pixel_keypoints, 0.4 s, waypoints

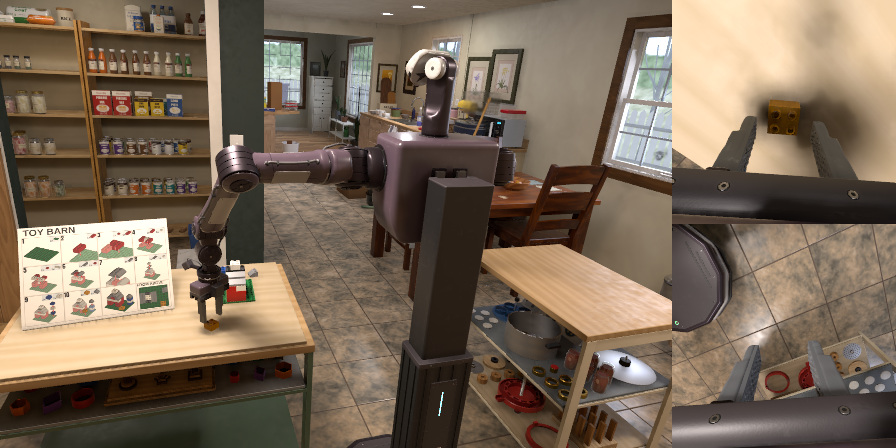R 308 79 1833, -5 94 33, 2 -33 94, 44. L -379 276 1357, -5 94 34, 56 -25 79, 50. Base. Camera 789, 5 -94 -33

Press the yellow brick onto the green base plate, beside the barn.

R577486500 L373590504 B500500500
